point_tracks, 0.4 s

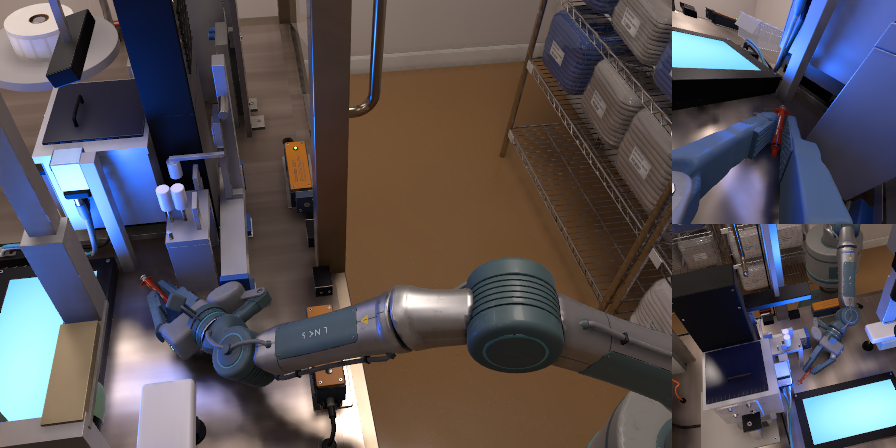R -294 116 1024, -68 -30 67, 69 -58 44, 9. Camera 848, 0 -68 -73
0: (200.1, 319.5, 0.943)
1: (156.4, 296.4, 1.018)
2: (170.3, 285.6, 1.031)

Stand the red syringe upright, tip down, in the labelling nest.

0: (206.2, 326.0, 0.935)
1: (161.7, 302.0, 1.010)
2: (175.5, 291.3, 1.022)
